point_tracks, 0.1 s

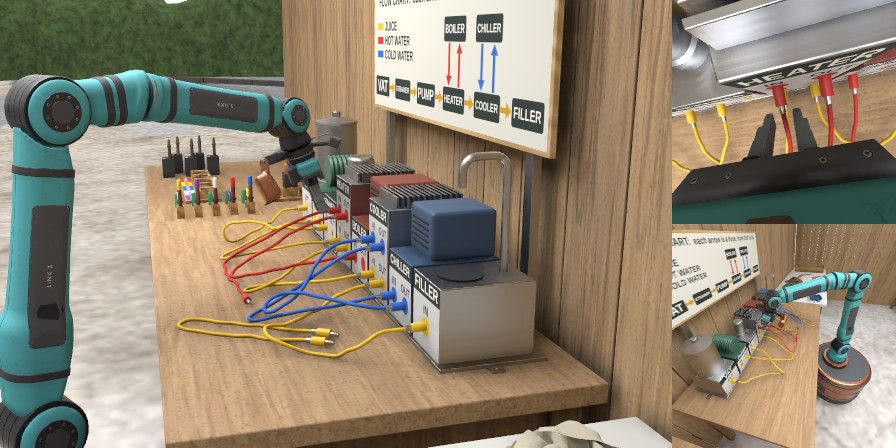R -36 -42 1798, 34 89 31, 25 23 -94, 25. Base. Camera 536, -1 -97 -24
0: (301.9, 158.5, 1.761)
1: (317.6, 203.3, 1.819)
2: (322.1, 207.3, 1.777)
base: (0.000, 0.000, 0.000)

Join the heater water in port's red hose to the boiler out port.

0: (295.3, 148.9, 1.749)
1: (311.3, 194.5, 1.807)
2: (315.0, 198.5, 1.764)
